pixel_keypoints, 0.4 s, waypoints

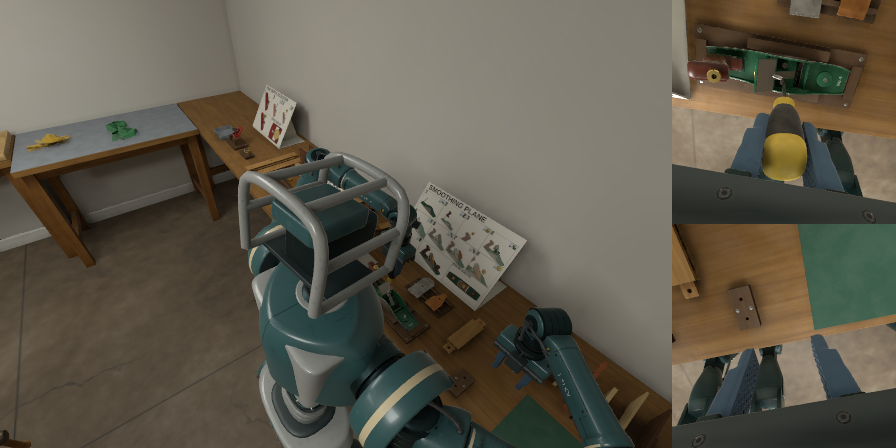R 406 351 761, -2 76 65, 57 54 -62, 50. L 181 138 1019, -1 76 65, 51 56 -65, 29. Base. Camera 1826, 0 -76 -65

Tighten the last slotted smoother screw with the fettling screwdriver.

R691682500 L560523503558567512553561494 B500500500
